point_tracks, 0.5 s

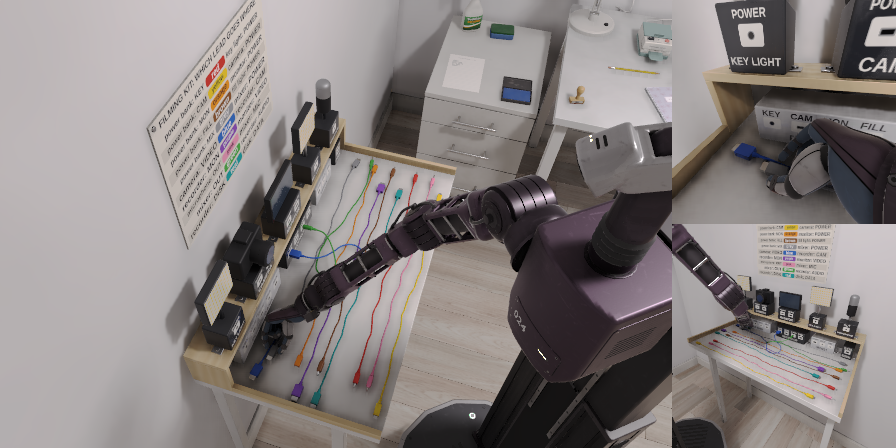R -144 285 1371, -23 95 23, -92 -28 27, 12, tips 13 22 105, 13 57 106, 6 37 62, -8 34 56, -18 33 50. Base. Camera 2048, 0 -62 -78
0: (283.6, 298.1, 1.344)
1: (279.1, 348.0, 1.366)
2: (266.7, 343.3, 1.375)
3: (0.013, 0.022, 0.105)
4: (0.013, 0.057, 0.106)
5: (0.006, 0.037, 0.062)
6: (-0.008, 0.034, 0.056)
7: (-0.018, 0.033, 0.050)
base: (0.000, 0.000, 0.000)

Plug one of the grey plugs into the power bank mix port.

0: (291.8, 301.5, 1.339)
1: (287.1, 351.4, 1.362)
2: (274.7, 346.7, 1.371)
3: (0.012, 0.022, 0.105)
4: (0.013, 0.057, 0.105)
7: (-0.018, 0.032, 0.050)
